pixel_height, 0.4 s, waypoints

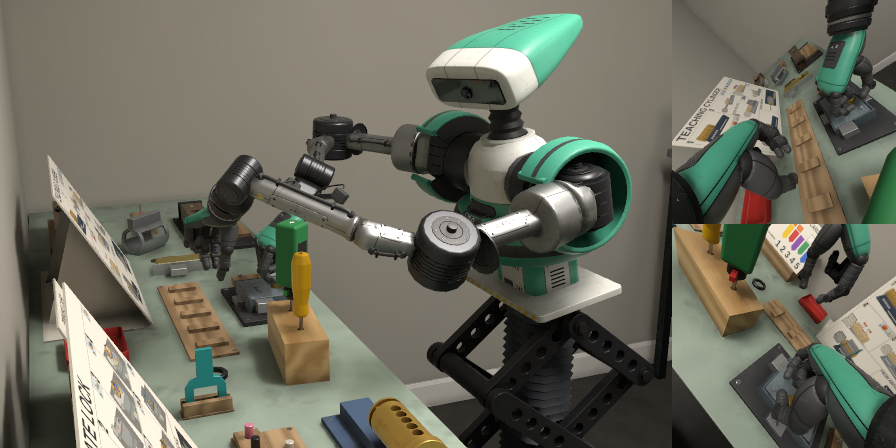R -109 520 1496, 5 100 4, -78 7 -62, 7, tips 17 31 107, 18 63 108, 6 43 73, -9 41 65, -21 39 59. L -214 441 1357, -13 99 9, 48 14 -87, 29, tips 15 -24 125, 23 -68 125, 6 -69 125, -10 -40 66, -21 -39 60. Base. Camera 577, 0 26 97, 100 1 0

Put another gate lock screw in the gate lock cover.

R245254076501458501501t500500500i500500500m500500501r500499500l500500500 L215266135t500500500i500500500m499499500r500500500l500500500 B500500500
